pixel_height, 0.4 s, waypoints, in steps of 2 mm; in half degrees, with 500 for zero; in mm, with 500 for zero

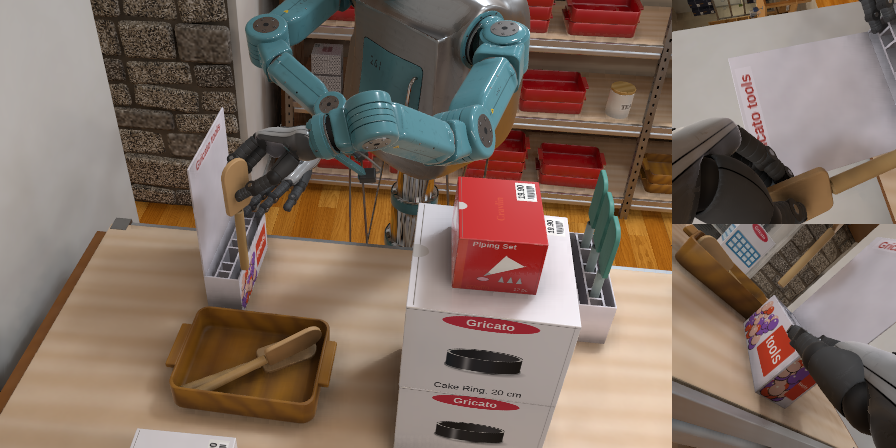R -102 887 1095, -29 92 -27, -54 -39 -75, 30, tips 56 104 74, 27 144 96, 5 154 101. L -141 643 849, -67 54 -51, 64 7 -77, 1, tips 16 -39 123, 21 -56 125, 5 -55 125. Camera 2041, 0 64 77, 100 0 0

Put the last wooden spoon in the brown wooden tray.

R282213576501500500499t500500500i500497503m500499502 L263209700519471506499t504465480i499523488m499513493
